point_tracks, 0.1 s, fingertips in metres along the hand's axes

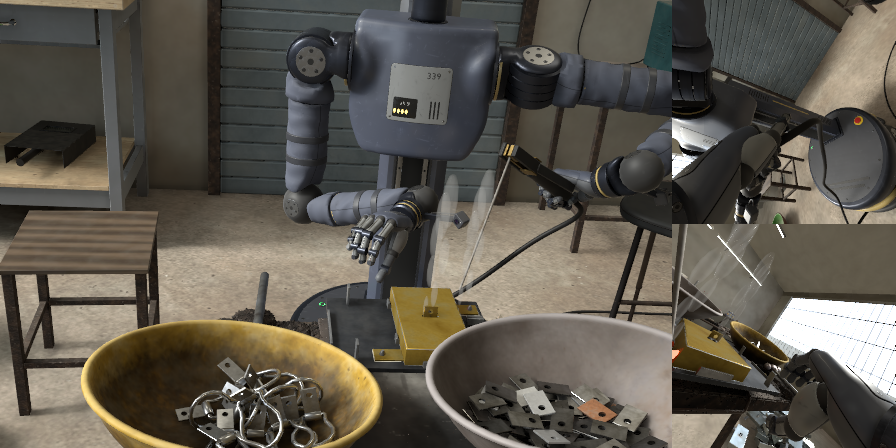R 70 77 1385, -40 85 -35, -34 -49 -80, 55, tips 15 12 124, 21 82 125, 4 82 125, -12 82 121, -28 85 109. L 416 -12 1504, -55 71 45, 17 61 -77, 0, tips 63 -97 79, 22 -42 62, 5 -44 80, -11 -34 70, -29 -45 76. Base. Camera 1296, 6 -91 -42
0: (398.6, 209.3, 1.427)
1: (380.2, 274.8, 1.415)
2: (367.8, 256.2, 1.355)
3 thumb: (0.015, 0.012, 0.124)
4 index: (0.021, 0.082, 0.125)
5 middle: (0.004, 0.082, 0.125)
6 ring: (-0.012, 0.082, 0.121)
7 little: (-0.028, 0.085, 0.109)
10: (591.0, 171.6, 1.450)
11: (550.3, 220.2, 1.496)
12: (546.4, 214.0, 1.511)
13 thumb: (0.063, -0.097, 0.079)
14 index: (0.022, -0.042, 0.062)
15 middle: (0.005, -0.044, 0.080)
16 ring: (-0.011, -0.034, 0.070)
17 little: (-0.029, -0.045, 0.076)
base: (0.000, 0.000, 0.000)

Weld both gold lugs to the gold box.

0: (398.6, 209.4, 1.427)
1: (380.2, 274.9, 1.415)
2: (367.7, 256.3, 1.355)
3 thumb: (0.015, 0.011, 0.124)
5 middle: (0.004, 0.081, 0.125)
6 ring: (-0.012, 0.082, 0.122)
10: (591.9, 170.9, 1.448)
11: (551.0, 219.4, 1.495)
12: (547.2, 213.1, 1.511)
13 thumb: (0.065, -0.095, 0.080)
14 index: (0.022, -0.043, 0.060)
15 middle: (0.005, -0.044, 0.076)
16 ring: (-0.011, -0.035, 0.068)
17 little: (-0.029, -0.046, 0.075)
